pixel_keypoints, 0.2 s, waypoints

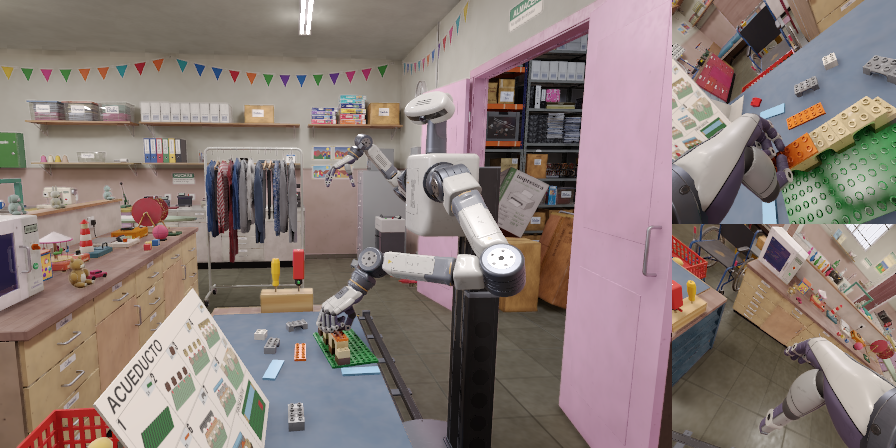R 22 -181 1878, -1 99 13, -100 0 -7, 96, tips 15 -12 123, 21 106 124, 4 106 125, -13 107 122, -28 104 102. L 0 300 1107, 1 99 13, 96 -5 28, 0, tips 16 -37 101, 19 -59 106, 7 -43 74, -10 -40 66, -22 -39 60. Base. Camera 522, 0 -99 -13

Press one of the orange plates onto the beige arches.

R503400498515440498490440498 L499610501504673501497674501t502500504i500502501m500500497r500500497l501500497 B500500500
